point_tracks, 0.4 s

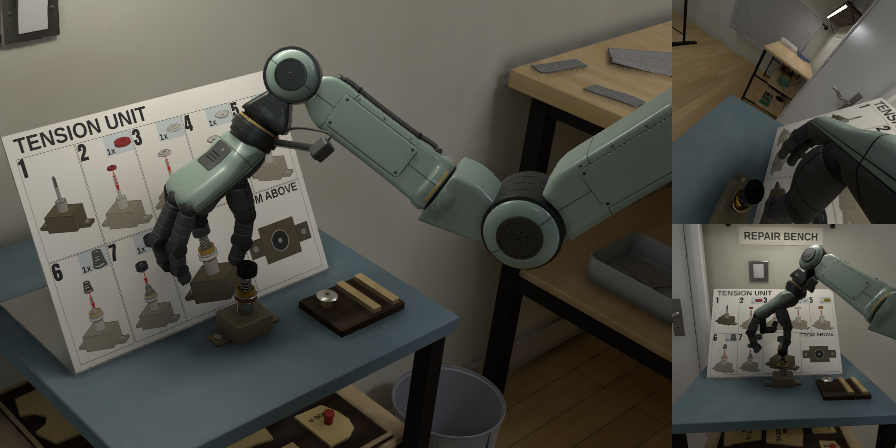R -165 47 1412, -7 87 49, -85 20 -49, 60, tips 19 17 149, 31 95 150, 8 96 150, -13 48 80. Base. Camera 850, 8 -87 -49
0: (208.9, 177.0, 1.353)
1: (234.9, 253.0, 1.431)
2: (179.0, 266.5, 1.392)
3: (0.019, 0.017, 0.149)
4: (0.031, 0.095, 0.150)
5: (0.008, 0.096, 0.150)
6: (-0.013, 0.048, 0.080)
base: (0.000, 0.000, 0.000)

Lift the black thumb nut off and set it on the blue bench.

0: (247.9, 178.8, 1.350)
1: (267.2, 256.2, 1.425)
2: (221.2, 266.9, 1.393)
3: (0.019, 0.024, 0.149)
4: (0.031, 0.086, 0.150)
5: (0.008, 0.088, 0.150)
6: (-0.013, 0.048, 0.079)
